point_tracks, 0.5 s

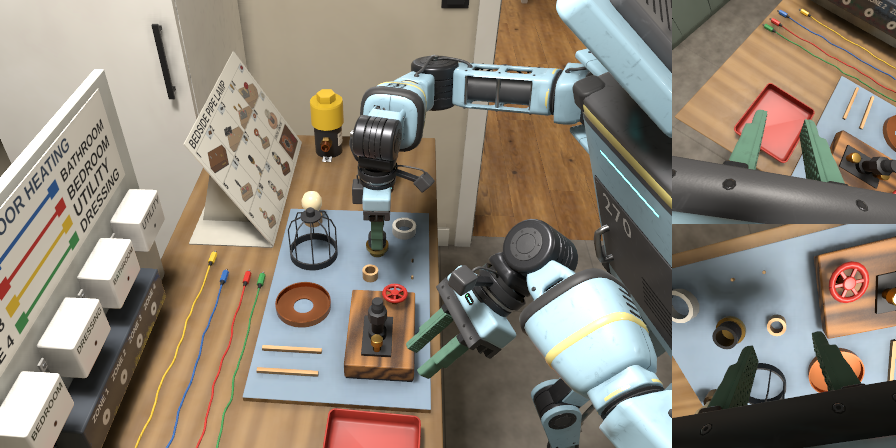R 79 15 1196, 5 77 64, -9 64 -76, 56. L 117 178 855, -65 68 33, -25 -61 75, 35. Base. Camera 927, -4 -77 -64
0: (376.7, 179.4, 1.119)
1: (377.7, 218.2, 1.225)
2: (376.1, 244.6, 1.167)
10: (487.1, 297.9, 0.815)
11: (414.8, 339.8, 0.876)
12: (429.2, 371.1, 0.834)
base: (0.000, 0.000, 0.000)

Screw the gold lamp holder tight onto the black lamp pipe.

0: (376.2, 174.0, 1.219)
1: (366.2, 212.3, 1.322)
2: (387.8, 231.7, 1.271)
10: (487.2, 297.8, 0.815)
11: (414.9, 339.7, 0.876)
12: (429.3, 371.0, 0.834)
